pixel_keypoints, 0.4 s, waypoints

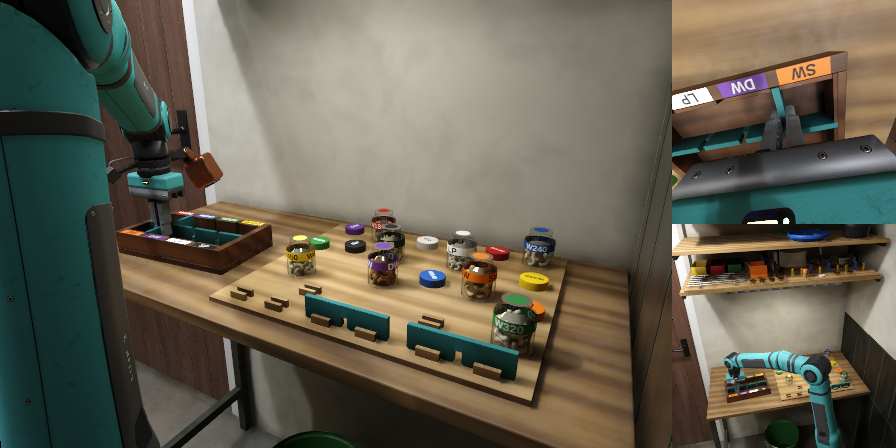R -364 12 911, 3 95 31, -89 -12 43, 7. Camera 331, -2 -95 -31

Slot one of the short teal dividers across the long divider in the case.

R320427501336512497320508506
